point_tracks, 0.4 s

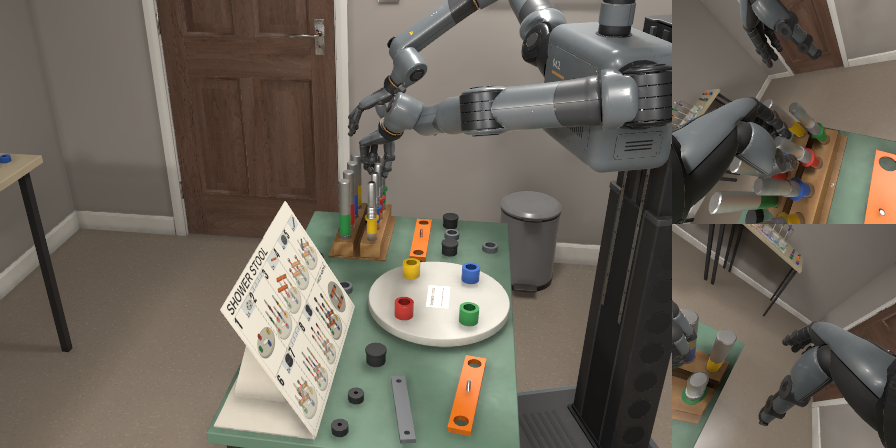R 101 -259 1972, 2 88 47, -93 -15 33, 96, tips 17 -13 122, 29 106 123, 6 107 125, -18 107 121. L 115 -143 1848, 2 89 46, 63 34 -70, 25, tips 17 -26 124, 25 -67 125, 6 -68 125, -13 -40 67. Base. Camera 916, -3 -89 -46
0: (370.8, 90.4, 1.915)
1: (390.4, 133.8, 1.952)
2: (351.6, 129.5, 1.991)
3: (0.017, -0.013, 0.122)
4: (0.029, 0.106, 0.123)
5: (0.006, 0.107, 0.125)
6: (-0.018, 0.107, 0.121)
10: (378.3, 125.9, 1.793)
11: (383.9, 171.4, 1.833)
12: (372.5, 166.5, 1.864)
13: (0.017, -0.026, 0.124)
14: (0.025, -0.067, 0.125)
15: (0.006, -0.068, 0.125)
16: (-0.013, -0.040, 0.067)
base: (0.000, 0.000, 0.000)

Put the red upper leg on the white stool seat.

0: (370.8, 90.4, 1.915)
1: (390.4, 133.8, 1.952)
2: (351.6, 129.4, 1.991)
10: (378.3, 125.9, 1.793)
11: (382.0, 170.5, 1.838)
12: (374.3, 167.3, 1.859)
13: (0.017, -0.032, 0.124)
14: (0.024, -0.058, 0.125)
15: (0.006, -0.058, 0.125)
